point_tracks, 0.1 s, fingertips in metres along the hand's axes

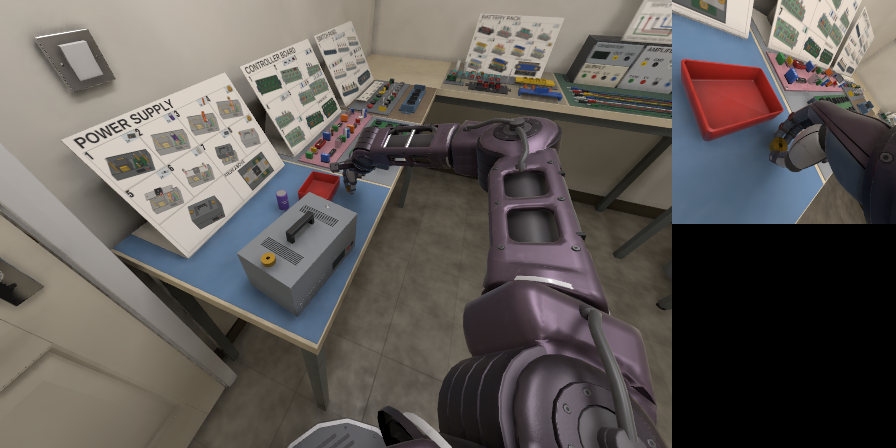R 42 -104 725, 0 70 71, -19 -70 69, 16, tips 13 26 105, 21 54 105, 5 54 105, -8 36 47, -18 35 43. Base. Head -31 46. Camera 482, 0 -70 -72
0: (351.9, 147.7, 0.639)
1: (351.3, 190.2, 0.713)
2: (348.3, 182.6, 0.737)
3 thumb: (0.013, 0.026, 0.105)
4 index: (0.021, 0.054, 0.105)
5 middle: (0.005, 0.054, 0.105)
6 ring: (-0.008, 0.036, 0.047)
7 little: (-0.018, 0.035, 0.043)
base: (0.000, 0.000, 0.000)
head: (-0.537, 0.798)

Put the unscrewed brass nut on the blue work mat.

0: (351.7, 152.3, 0.653)
1: (350.7, 191.8, 0.731)
2: (349.3, 187.3, 0.746)
3 thumb: (0.015, 0.044, 0.098)
4 index: (0.019, 0.047, 0.103)
5 middle: (0.005, 0.046, 0.102)
